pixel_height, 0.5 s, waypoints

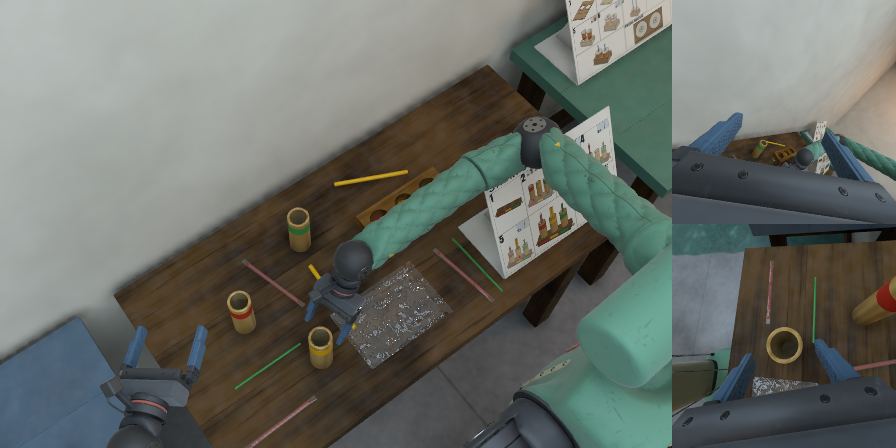R -27 1701 670, -31 86 -40, -79 1 62, 82. L -285 1270 487, 16 7 98, 93 -34 -13, 110. Base. Camera 1876, 0 87 48, 100 0 0

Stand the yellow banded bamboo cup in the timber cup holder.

R317345107500500501500 L170333606500500500500
